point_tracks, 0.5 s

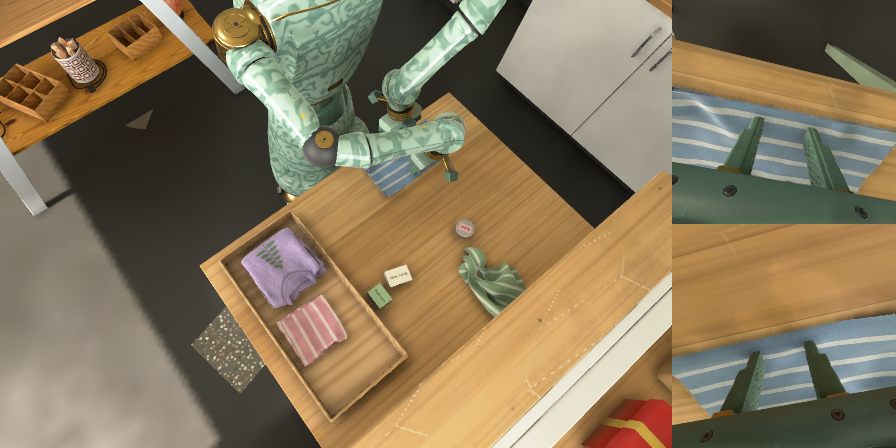R 237 -165 1111, -9 21 97, -79 58 -20, 42. L 182 -234 1136, 12 47 88, 79 -58 20, 43. Base. Camera 1011, -1 -34 -94
0: (433.6, 147.4, 0.994)
1: (427.4, 158.4, 1.117)
2: (410.9, 170.6, 1.105)
10: (399.4, 111.8, 1.031)
11: (406.5, 135.8, 1.143)
12: (390.0, 147.4, 1.130)
base: (0.000, 0.000, 0.000)

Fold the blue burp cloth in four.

0: (432.1, 149.9, 1.005)
1: (426.1, 160.1, 1.128)
2: (409.7, 172.2, 1.115)
10: (397.9, 114.3, 1.041)
11: (405.4, 137.8, 1.152)
12: (389.1, 149.4, 1.140)
